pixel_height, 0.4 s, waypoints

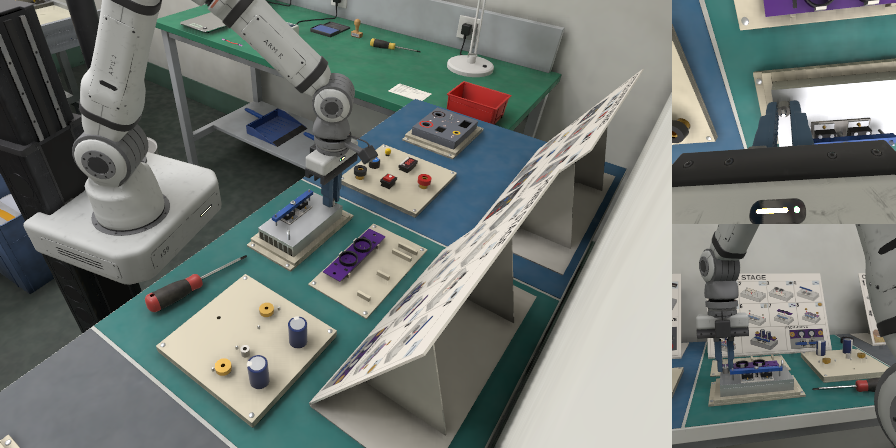R 6 613 802, 0 100 0, -60 0 -80, 13. Camera 671, 2 65 76, 100 -3 0

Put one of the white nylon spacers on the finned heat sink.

R330197058500500500515
